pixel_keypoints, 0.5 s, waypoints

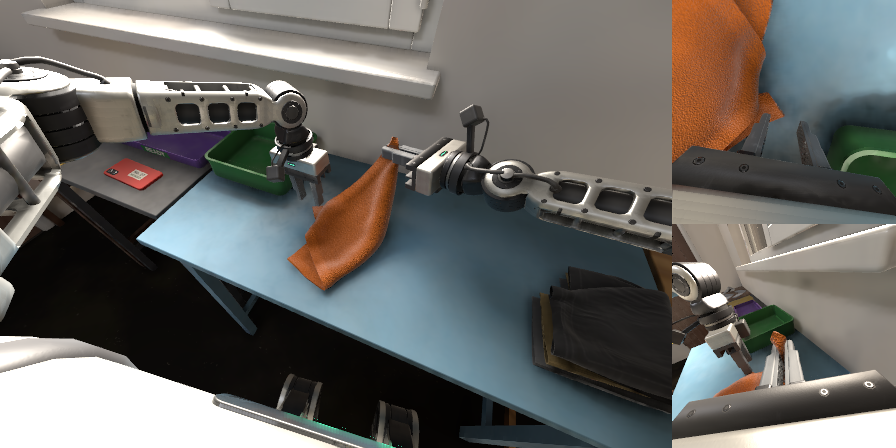R 105 -140 494, -68 -41 61, 72 -55 43, 5. L -59 -62 579, 13 64 76, -84 -33 42, 38. Base. Head 14 52. Camera 1232, 0 -62 -78

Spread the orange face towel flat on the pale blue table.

R611417500550394503556388498 L466408534467465528487477529 B500500500
